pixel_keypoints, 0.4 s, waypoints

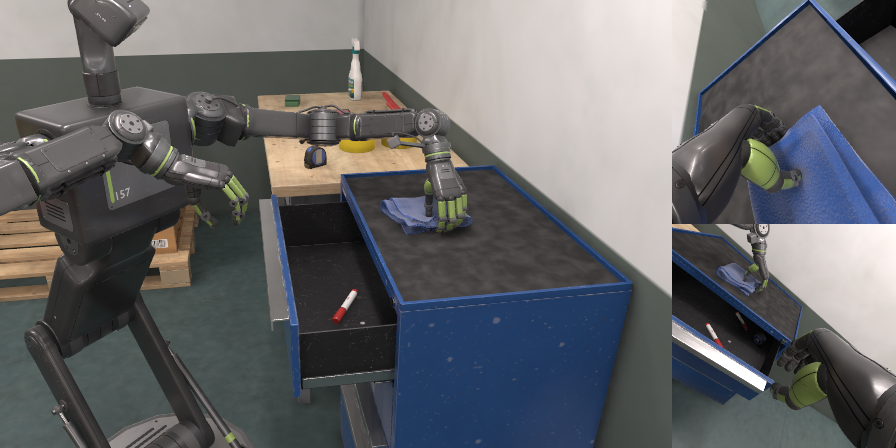R -201 -12 1056, 23 85 47, 95 -30 8, 25, tips 15 27 124, 21 67 125, 4 67 125, -12 67 121, -28 70 109. L 231 -8 1372, -4 84 54, -30 -53 79, 51, tips 15 -12 124, 21 -79 125, 4 -77 125, -13 -77 121, -27 -81 110. Camera 1560, 0 -90 -43

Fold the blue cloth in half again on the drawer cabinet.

R365398500378493500399484500t500499500i500500500m500500500r500500501l500500500 L604429503590484503601506509t500498501i500505500m500508500r500508500l500504500
